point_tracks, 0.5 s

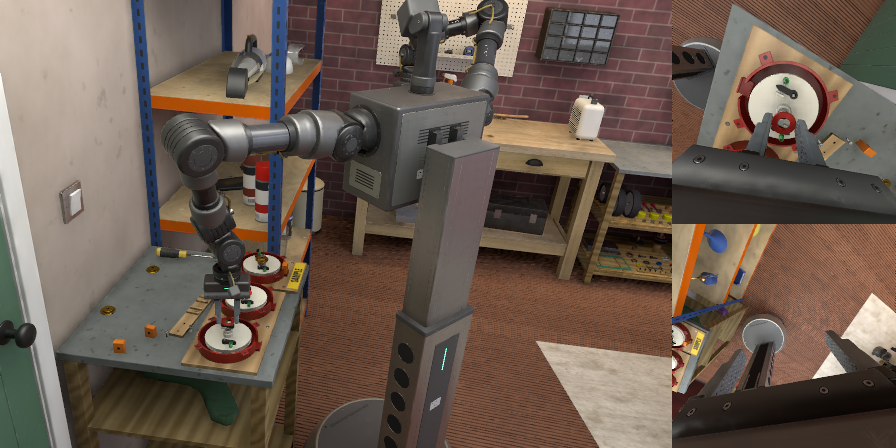R 245 -388 1972, -7 90 44, 77 -23 60, 110. L -277 241 1413, -7 90 44, -99 0 -16, 33. Base. Camera 949, 7 -90 -44
0: (407.9, 80.3, 1.920)
1: (390.6, 116.3, 1.933)
2: (416.0, 112.2, 2.011)
10: (226.2, 277.2, 1.361)
11: (216.3, 317.4, 1.409)
12: (237.3, 317.0, 1.417)
base: (0.000, 0.000, 0.000)

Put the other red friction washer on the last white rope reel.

0: (408.0, 80.3, 1.920)
1: (390.6, 116.3, 1.934)
2: (416.0, 112.3, 2.011)
10: (226.5, 283.8, 1.369)
11: (217.3, 323.6, 1.417)
12: (236.9, 323.1, 1.425)
